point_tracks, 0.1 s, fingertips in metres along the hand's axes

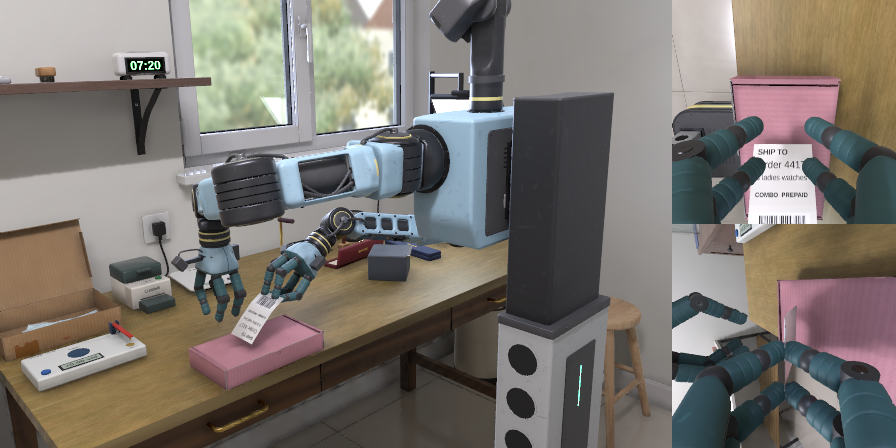R -133 148 1278, -62 67 -41, 42 73 55, 0, tips 19 -5 130, 19 7 130, -19 6 130, -19 -5 130. L -228 168 1194, 3 97 24, -67 -16 72, 30, tips 19 23 131, 19 -23 131, -19 -23 131, -19 23 131. Base. Camera 584, -3 -97 -25
0: (308.3, 253.8, 1.327)
1: (269.8, 289.6, 1.272)
2: (274.3, 295.8, 1.283)
3 thumb: (0.019, -0.005, 0.130)
4 index: (0.019, 0.007, 0.130)
5 middle: (-0.019, 0.006, 0.130)
6 ring: (-0.019, -0.005, 0.130)
10: (214.8, 249.7, 1.165)
11: (213.0, 304.5, 1.213)
12: (226.5, 311.1, 1.176)
13 thumb: (0.019, 0.023, 0.131)
14 index: (0.019, -0.023, 0.131)
15 middle: (-0.019, -0.023, 0.131)
16 ring: (-0.019, 0.023, 0.131)
base: (0.000, 0.000, 0.000)

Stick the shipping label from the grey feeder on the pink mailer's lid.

0: (310.9, 262.6, 1.336)
1: (272.8, 298.5, 1.281)
2: (277.3, 304.7, 1.292)
3 thumb: (0.019, 0.005, 0.126)
4 index: (0.019, -0.007, 0.123)
5 middle: (-0.019, -0.008, 0.123)
6 ring: (-0.019, 0.008, 0.124)
10: (217.5, 250.3, 1.171)
11: (215.5, 304.9, 1.218)
12: (229.1, 311.5, 1.181)
13 thumb: (0.019, 0.022, 0.131)
